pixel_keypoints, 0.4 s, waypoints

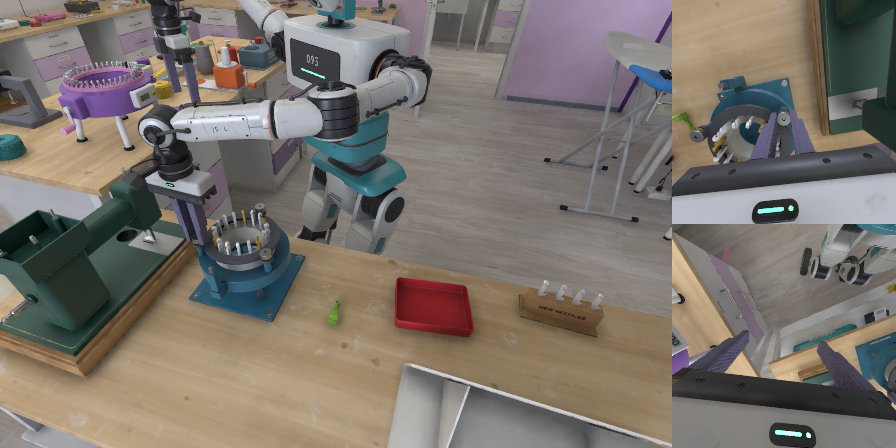R -452 -391 1056, -1 77 64, 66 49 -57, 128. L -309 27 780, -2 77 64, -94 -23 26, 22. Base. Camera 685, 2 -77 -64

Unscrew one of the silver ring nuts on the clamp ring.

R339241500 L347450500357518488366515512 B500500500
